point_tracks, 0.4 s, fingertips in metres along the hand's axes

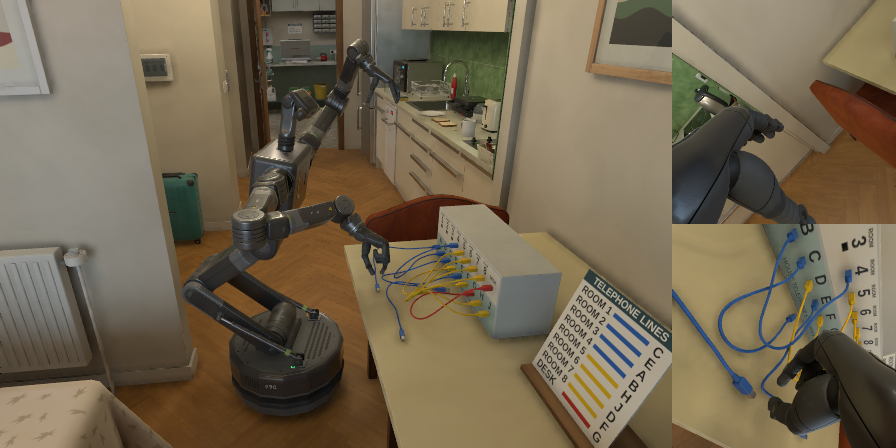R 128 145 1401, 6 99 -13, 100 -5 8, 5, tips 15 32 123, 16 61 124, 6 43 73, -10 40 65, -21 39 59. L 193 -512 1879, 2 92 40, -99 -5 15, 96, tips 15 12 123, 21 -106 124, 4 -106 125, -13 -107 122, -28 -104 102. Base. Camera 1557, -2 -92 -40
0: (373.8, 231.3, 1.416)
1: (372.4, 270.1, 1.400)
2: (380.5, 269.6, 1.402)
3 thumb: (0.015, 0.032, 0.123)
4 index: (0.016, 0.061, 0.124)
5 middle: (0.006, 0.043, 0.073)
6 ring: (-0.010, 0.040, 0.065)
7 little: (-0.021, 0.039, 0.059)
10: (382.2, 68.9, 1.830)
11: (367.5, 99.3, 1.887)
12: (395.6, 99.5, 1.870)
13 thumb: (0.015, 0.012, 0.123)
14 index: (0.021, -0.106, 0.124)
15 middle: (0.004, -0.106, 0.125)
16 ring: (-0.013, -0.107, 0.122)
17 little: (-0.028, -0.104, 0.102)
base: (0.000, 0.000, 0.000)

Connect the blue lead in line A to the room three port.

0: (373.9, 243.4, 1.467)
1: (373.4, 279.6, 1.421)
2: (379.7, 279.4, 1.422)
3 thumb: (0.016, 0.036, 0.122)
4 index: (0.016, 0.058, 0.123)
5 middle: (0.006, 0.043, 0.072)
6 ring: (-0.010, 0.040, 0.064)
7 little: (-0.021, 0.039, 0.058)
10: (382.4, 69.0, 1.831)
11: (367.7, 99.4, 1.888)
12: (395.7, 99.6, 1.870)
